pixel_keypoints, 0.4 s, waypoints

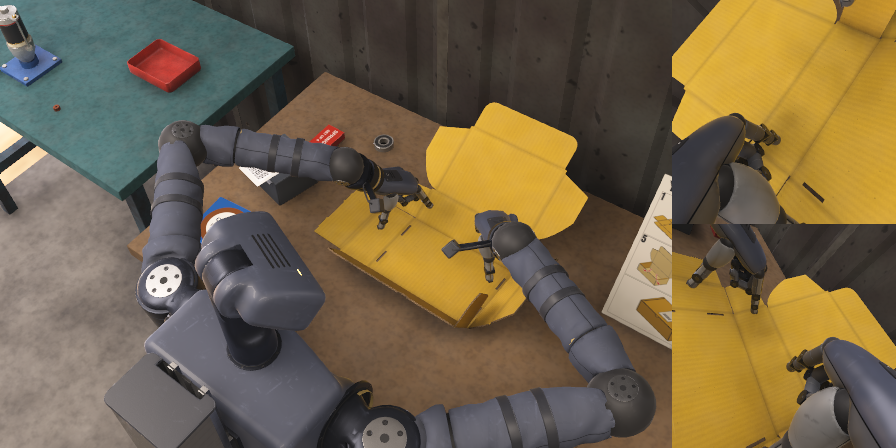R 284 52 1549, 8 54 84, -9 -83 55, 65, tips 15 -8 124, 15 101 125, 6 44 74, -10 40 66, -21 40 60. L 147 -21 1712, 15 62 77, -91 39 -13, 69, tips 15 10 124, 16 -104 124, 7 -43 74, -9 -40 66, -21 -39 59. Base. Camera 1370, -9 -63 -77

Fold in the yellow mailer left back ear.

R632497531625575529637526525i500501500m500500500r500500500l500500500 L544379525535441530572434514t500499500i500500500m500500500l500500500 B500500500
